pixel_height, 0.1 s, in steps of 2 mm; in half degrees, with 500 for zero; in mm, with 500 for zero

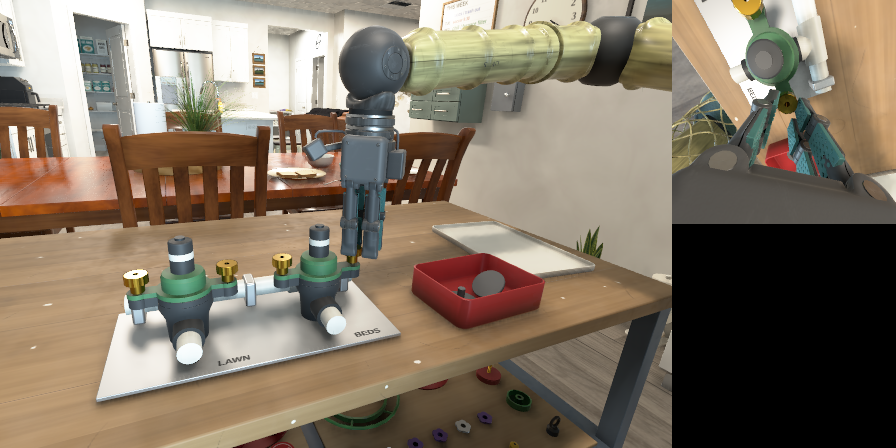R 44 186 503, 0 100 0, 27 0 96, 23. Camera 1105, 1 31 95, 100 -4 0

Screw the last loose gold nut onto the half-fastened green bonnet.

R360241459499551499496
